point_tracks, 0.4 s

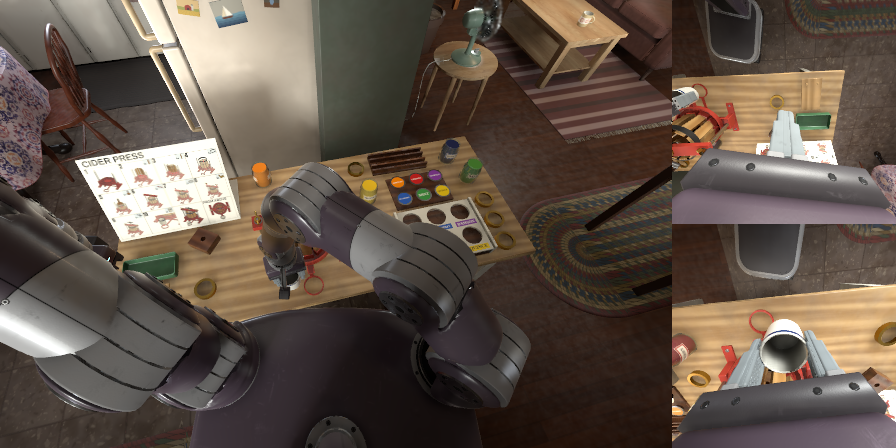R -128 147 839, 0 50 87, -95 27 -16, 56. L -435 118 602, -1 52 85, -100 0 -1, 0. Base. Camera 967, 0 -50 -87
0: (282.5, 258.8, 0.735)
1: (302.1, 271.8, 0.845)
2: (275.4, 280.0, 0.832)
10: (72.8, 256.7, 0.500)
11: (112.0, 282.4, 0.602)
12: (122.0, 282.4, 0.602)
base: (0.000, 0.000, 0.000)

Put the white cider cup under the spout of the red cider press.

0: (284.0, 264.9, 0.751)
1: (301.3, 274.2, 0.865)
2: (278.4, 288.0, 0.844)
10: (72.7, 256.5, 0.500)
11: (111.8, 282.3, 0.602)
12: (121.9, 282.2, 0.602)
